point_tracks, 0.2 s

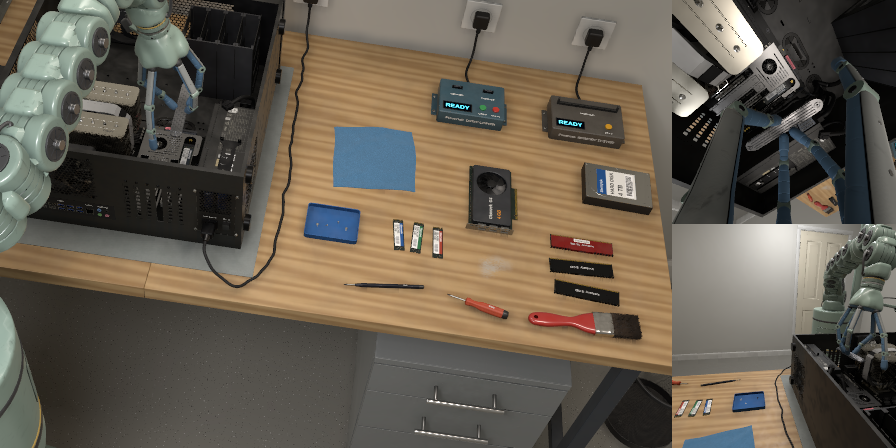R -296 -229 1788, 12 58 80, 99 2 -16, 17, tips 0 -16 190, 103 -33 189, 8 11 191, -8 11 191, -102 -33 189. Camera 1504, 10 -61 -78
0: (164.9, 59.1, 1.692)
1: (172.1, 104.3, 1.791)
2: (190.5, 104.3, 1.785)
3: (0.000, -0.016, 0.190)
4: (0.103, -0.033, 0.189)
5: (0.008, 0.011, 0.191)
6: (-0.008, 0.011, 0.191)
7: (-0.102, -0.033, 0.189)

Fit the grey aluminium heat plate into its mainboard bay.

0: (167.5, 74.8, 1.728)
1: (176.4, 119.7, 1.824)
2: (187.2, 119.8, 1.821)
3: (0.000, 0.010, 0.178)
4: (0.103, -0.034, 0.189)
5: (0.001, -0.010, 0.181)
6: (-0.001, -0.011, 0.181)
7: (-0.103, -0.034, 0.189)
